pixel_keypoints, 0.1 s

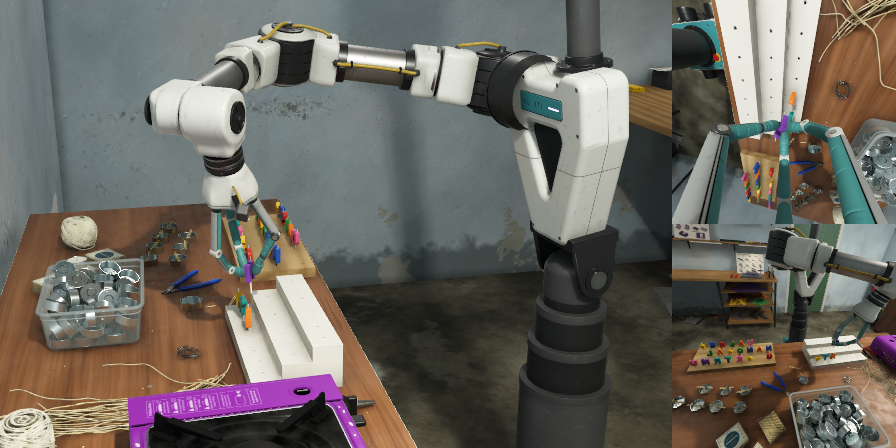R -147 72 1431, 9 78 61, -98 -4 19, 4, tips 0 -15 199, 5 3 199, -4 3 199. Base. Camera 647, 0 -95 -31

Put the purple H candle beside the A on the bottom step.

R406514472418599477401601472t500509497i487492494m514492493
